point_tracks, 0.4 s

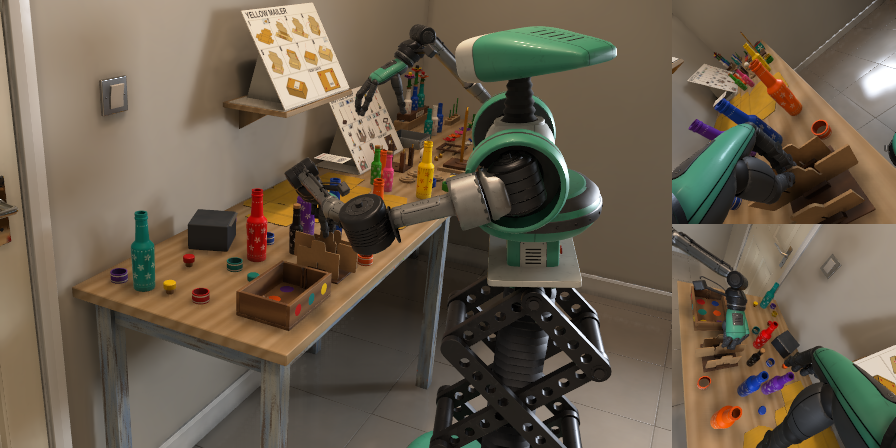R 124 -302 1982, -4 93 36, -96 7 -28, 96, tips 15 -12 123, 21 106 124, 4 106 125, -13 107 122, -28 104 102. L -22 20 1904, -2 90 44, -45 38 -81, 0, tips 15 -40 124, 24 -51 126, 6 -51 125, -10 -40 61, -20 -39 55. Base. Camera 822, 5 -93 -36
0: (384.4, 64.1, 1.939)
1: (401.9, 109.0, 1.999)
2: (360.9, 110.2, 1.966)
3: (0.015, -0.012, 0.123)
4: (0.021, 0.106, 0.124)
5: (0.004, 0.106, 0.125)
6: (-0.013, 0.107, 0.122)
7: (-0.028, 0.104, 0.102)
10: (326.8, 187.5, 1.852)
11: (324.5, 232.2, 1.896)
12: (328.1, 229.2, 1.912)
13: (0.015, -0.040, 0.124)
14: (0.024, -0.051, 0.126)
15: (0.006, -0.051, 0.125)
16: (-0.010, -0.040, 0.061)
17: (-0.020, -0.039, 0.055)
base: (0.000, 0.000, 0.000)

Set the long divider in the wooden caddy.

0: (384.4, 64.1, 1.938)
1: (401.9, 108.9, 1.999)
2: (360.9, 110.2, 1.966)
10: (323.3, 161.8, 1.798)
11: (320.9, 208.7, 1.840)
12: (323.0, 205.6, 1.858)
13: (0.020, -0.077, 0.102)
14: (0.017, -0.029, 0.115)
15: (0.004, -0.033, 0.113)
16: (-0.009, -0.041, 0.057)
17: (-0.021, -0.040, 0.052)
